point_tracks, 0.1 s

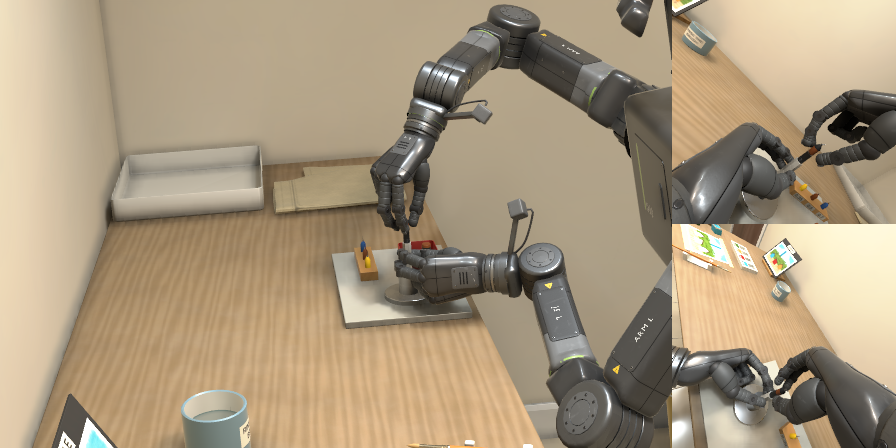R 113 -5 1777, 5 94 33, -72 27 -64, 14, tips 15 33 124, 24 62 126, 6 62 125, -10 41 58, -22 40 52. L 117 53 1790, -55 -16 82, 83 -23 51, 6, tips 16 -35 124, 23 -56 126, 7 -57 125, -10 -43 56, -22 -42 51. Base. Camera 741, -6 -94 -34
0: (403.5, 147.2, 1.737)
1: (413.1, 217.3, 1.788)
2: (398.8, 223.0, 1.766)
3: (0.015, 0.033, 0.124)
4: (0.024, 0.062, 0.126)
5: (0.006, 0.062, 0.125)
6: (-0.010, 0.041, 0.058)
7: (-0.022, 0.040, 0.052)
10: (456.4, 270.7, 1.691)
11: (414.9, 253.9, 1.796)
12: (401.8, 258.0, 1.783)
13: (0.016, -0.035, 0.124)
14: (0.023, -0.056, 0.126)
15: (0.007, -0.057, 0.125)
16: (-0.010, -0.043, 0.056)
17: (-0.022, -0.042, 0.051)
base: (0.000, 0.000, 0.000)

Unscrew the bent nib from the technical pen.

0: (403.2, 147.3, 1.737)
1: (415.1, 217.4, 1.787)
2: (397.5, 222.6, 1.769)
3: (0.015, 0.032, 0.124)
5: (0.007, 0.061, 0.125)
6: (-0.010, 0.040, 0.061)
7: (-0.022, 0.040, 0.056)
10: (456.4, 270.7, 1.691)
11: (413.3, 254.4, 1.794)
12: (403.4, 257.5, 1.784)
13: (0.018, -0.056, 0.116)
14: (0.021, -0.043, 0.121)
15: (0.006, -0.049, 0.122)
16: (-0.011, -0.042, 0.056)
17: (-0.021, -0.041, 0.051)
